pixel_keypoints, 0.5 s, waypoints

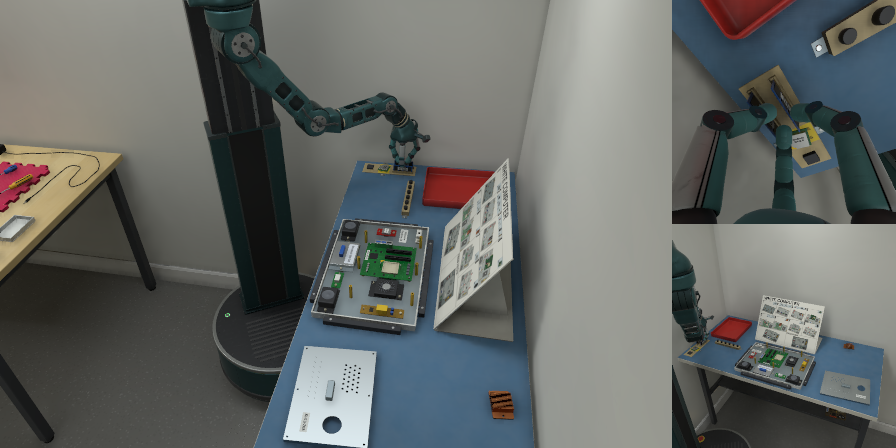R 238 -224 1882, 5 78 62, -95 22 -21, 18, tips 0 -18 152, 15 8 152, -15 8 152. Base. Camera 1043, -5 -79 -62

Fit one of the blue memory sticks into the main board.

R567366505568409504563411505t500507501i494497501m506496501 B500500500
